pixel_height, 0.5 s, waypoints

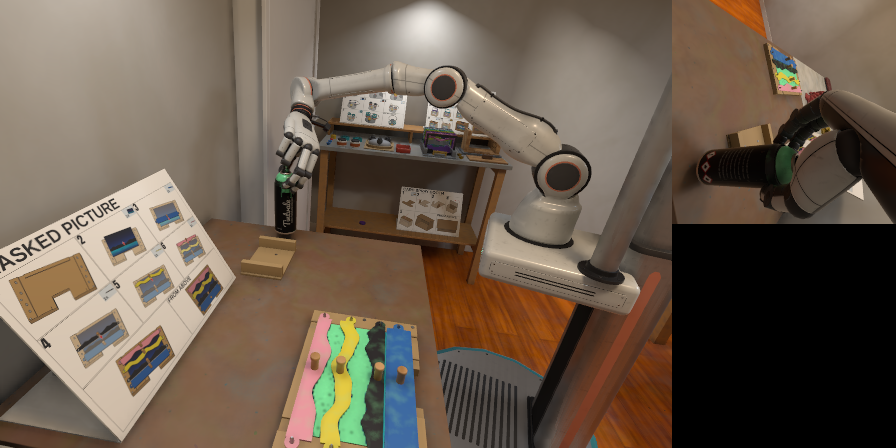R -116 336 979, -43 86 -27, 46 -5 -89, 56, tips 23 22 177, 35 101 179, 9 97 178, -15 61 80, -31 59 72. Base. Camera 519, 3 43 90, 100 -7 0

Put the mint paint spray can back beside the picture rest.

R285188158500500501485t500533494i497483496m499486495r500500500l501500501 B500500500
